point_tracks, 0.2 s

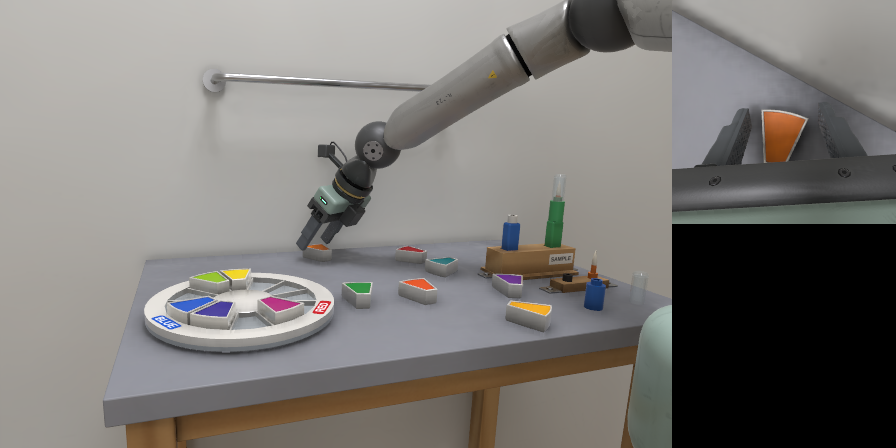R -38 29 878, -48 71 50, 61 -14 78, 61. Camera 1009, 2 -98 -19
0: (346.2, 190.8, 0.817)
1: (300.6, 241.8, 0.846)
2: (328.0, 234.9, 0.909)

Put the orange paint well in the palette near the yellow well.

0: (346.0, 194.3, 0.819)
1: (300.6, 245.2, 0.848)
2: (328.0, 238.0, 0.911)
